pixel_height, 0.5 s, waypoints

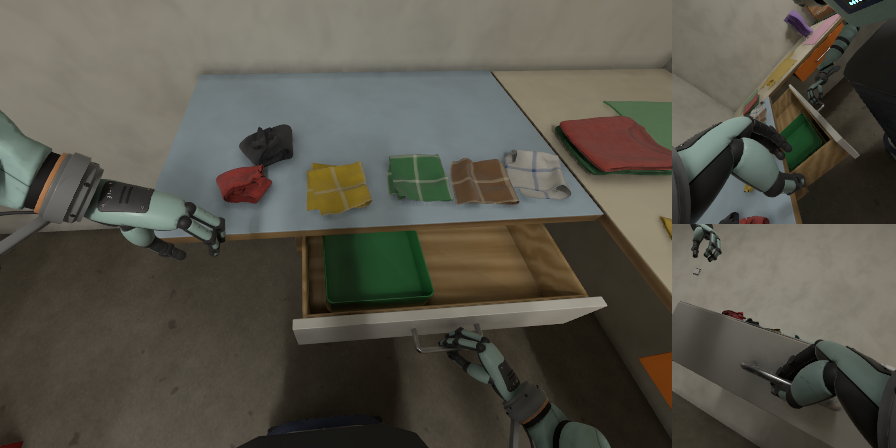R 212 530 108, -63 63 45, -10 -64 76, 0, tips 12 37 103, 18 42 104, 4 41 102. L -167 302 171, 14 99 2, -97 14 -18, 30, tips 12 -18 104, 18 -60 105, 3 -60 106. Base. Head -5 38. Camera 567, 2 82 58, 100 -2 0

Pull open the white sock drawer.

R456381039500499500500t507521490i498487493m500498499 L194249265500500500500t500500500i500501500m500501500 B500500500
